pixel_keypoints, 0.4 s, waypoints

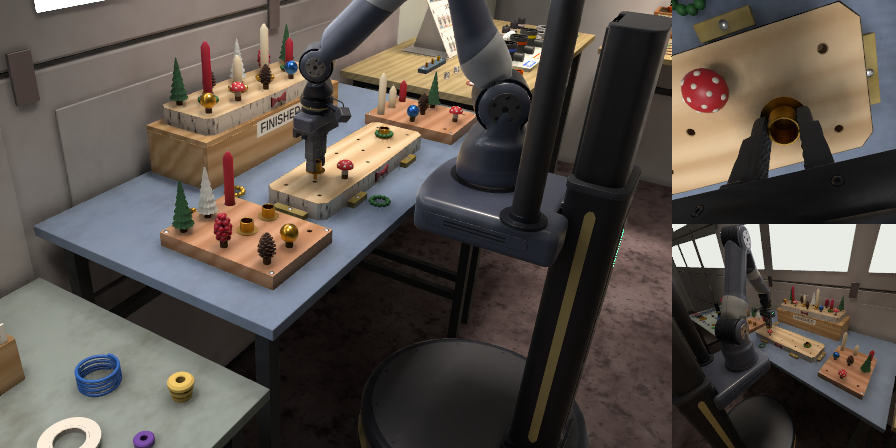R -45 -134 1438, -3 87 49, -52 41 -75, 26. Base. Camera 680, 4 -87 -49

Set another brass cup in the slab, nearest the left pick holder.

R480345507481419500476424513 B500500500
